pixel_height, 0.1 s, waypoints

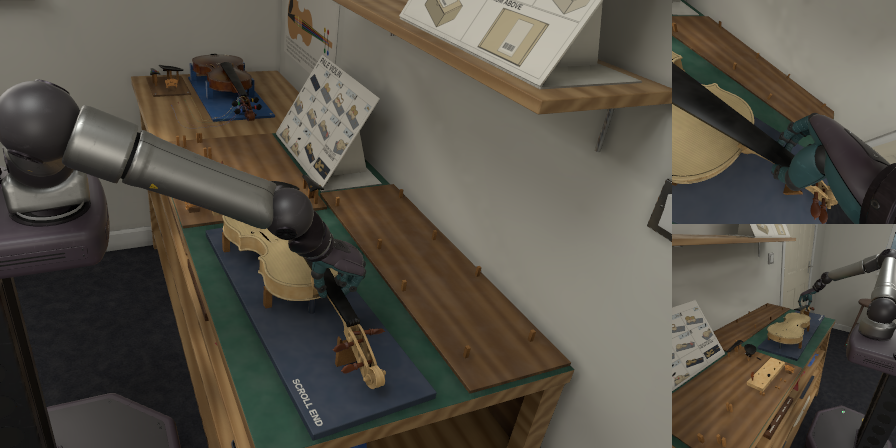R 46 646 844, -5 99 11, 89 0 46, 23, tips 15 27 124, 24 65 125, 7 65 126, -10 43 56, -22 42 51. Base. Camera 775, 4 52 86, 100 -8 0

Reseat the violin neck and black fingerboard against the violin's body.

R332287131499503500486t504526491i498486495m498489495r500500500l501499500 B500499500
